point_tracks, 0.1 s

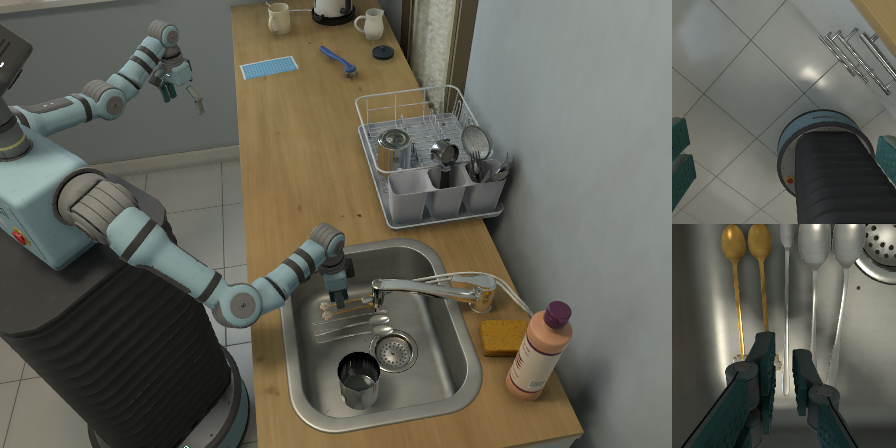R 9 187 1315, 12 66 74, 16 72 -67, 12. L -448 -351 1581, 4 67 74, 81 41 -42, 120. Camera 1189, -5 -67 -74
0: (332.5, 269.6, 1.226)
1: (337.4, 293.2, 1.325)
2: (339.5, 303.8, 1.304)
10: (173.9, 69.7, 1.492)
11: (201.3, 112.8, 1.551)
12: (168.8, 97.9, 1.610)

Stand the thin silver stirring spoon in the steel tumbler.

0: (332.5, 269.9, 1.227)
1: (337.5, 293.4, 1.326)
2: (339.6, 304.1, 1.305)
10: (173.9, 69.7, 1.492)
11: (201.3, 112.8, 1.551)
12: (168.9, 97.9, 1.610)
